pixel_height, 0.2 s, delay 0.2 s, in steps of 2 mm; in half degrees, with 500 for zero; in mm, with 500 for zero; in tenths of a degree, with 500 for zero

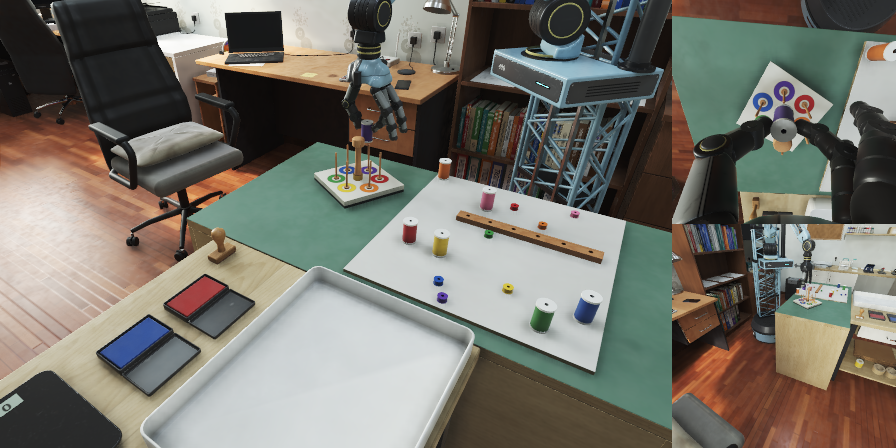R 79 435 1148, 0 100 0, 84 0 -54, 27, tips 0 -26 175, 30 95 176, 0 24 177, -30 95 176. Base. Camera 1390, -1 56 83, 100 2 0

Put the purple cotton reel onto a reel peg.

R367123475500500499485t500515495i500500500m500476491r500500500 B500500500
